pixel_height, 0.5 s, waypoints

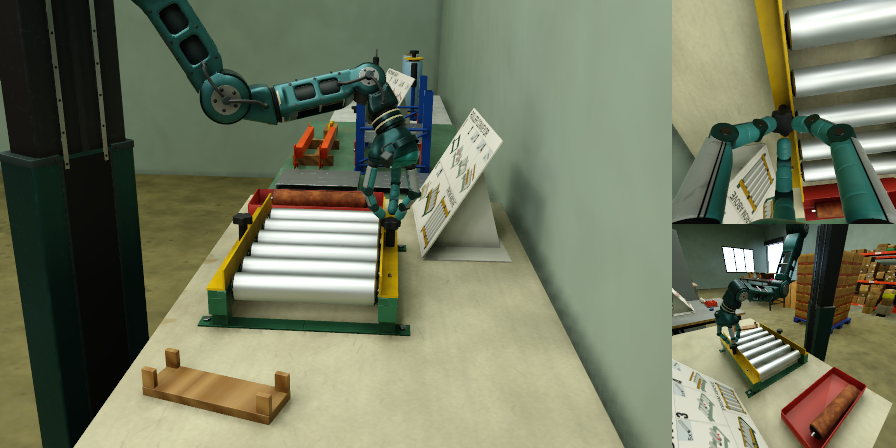R 110 397 1268, -1 100 0, -74 -1 68, 23, tips 0 -19 153, 17 10 153, -17 10 153. Base. Camera 551, 0 32 95, 100 -1 0

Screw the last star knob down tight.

R390214144500427500499t500500500i500501500m500500500 B500500500
